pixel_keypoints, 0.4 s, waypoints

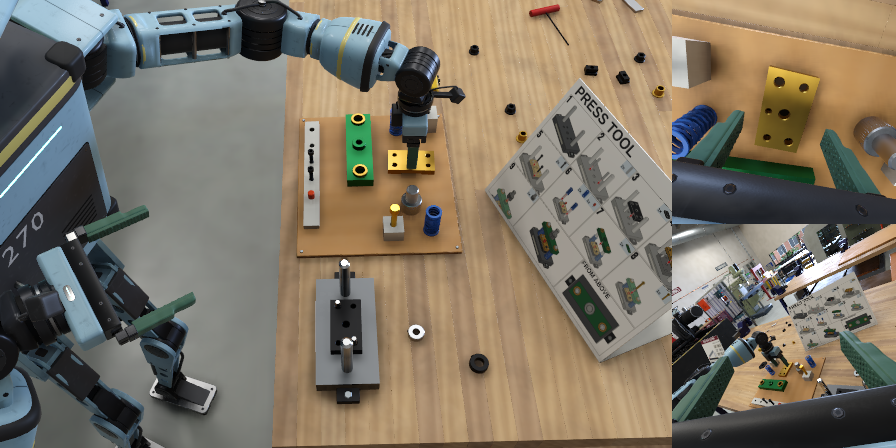R -205 39 771, 83 -41 38, 51 84 -20, 110. L 159 -162 1387, 4 57 82, -5 82 -57, 80. Base. Camera 1102, -3 -57 -82

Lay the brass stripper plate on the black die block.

R225618500 L577345525574429524573377523 B500500500
